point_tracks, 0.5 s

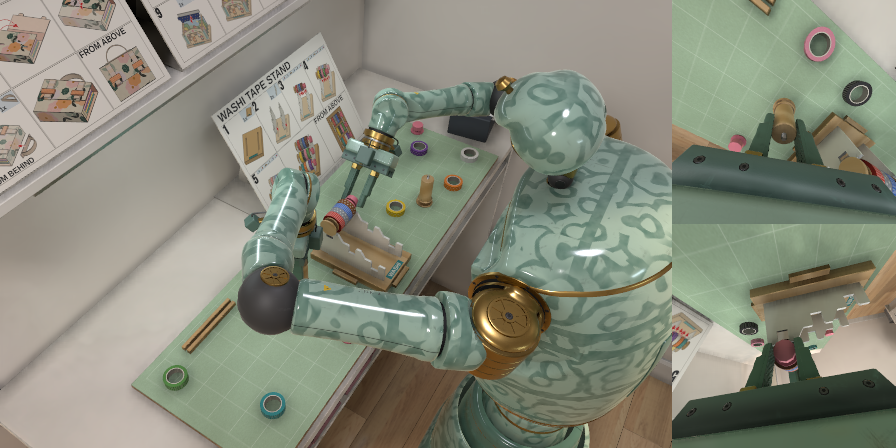R 39 -55 1320, -37 92 10, 85 39 -35, 28. L -72 87 1212, 0 69 73, 20 -71 67, 28. Base. Camera 1048, 0 -68 -73
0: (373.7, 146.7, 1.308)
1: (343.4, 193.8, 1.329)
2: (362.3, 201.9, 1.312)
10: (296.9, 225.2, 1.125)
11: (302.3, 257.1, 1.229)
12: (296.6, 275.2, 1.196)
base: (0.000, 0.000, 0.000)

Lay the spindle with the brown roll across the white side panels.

0: (373.2, 155.6, 1.327)
1: (348.6, 204.2, 1.343)
2: (356.5, 207.6, 1.336)
10: (296.8, 225.2, 1.125)
11: (300.6, 262.3, 1.219)
12: (298.2, 269.8, 1.205)
